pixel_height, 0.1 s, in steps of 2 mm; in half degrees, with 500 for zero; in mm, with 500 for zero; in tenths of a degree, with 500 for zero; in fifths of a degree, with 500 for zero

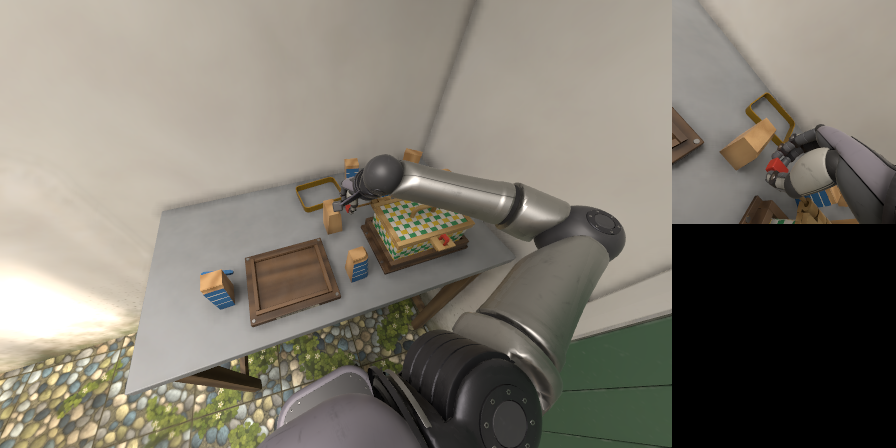R 34 429 400, -2 100 0, -34 -1 94, 12, tips 12 28 104, 20 52 105, 5 52 105, -9 36 47. Base. Head -26 51. Camera 1336, 0 78 63, 100 0 0

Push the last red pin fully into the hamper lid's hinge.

R351205454500500500488t501510497i499494499m500495498r500500501 B500500500
